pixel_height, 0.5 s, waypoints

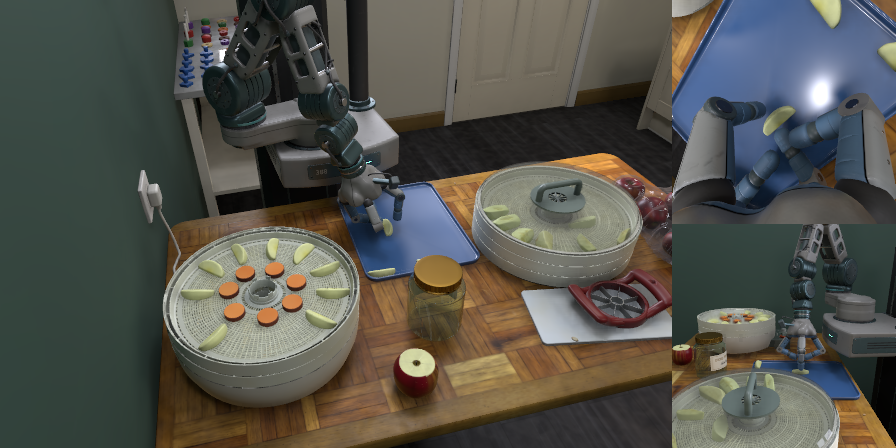R 62 745 984, 33 94 5, -93 34 -15, 22, tips 0 -45 158, 21 0 125, 0 -4 147, -21 0 125. Base. Camera 772, -3 60 80, 100 5 0

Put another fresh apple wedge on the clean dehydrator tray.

R377227009500500500500t500501500i500500500m500500499r500500500 B500500500
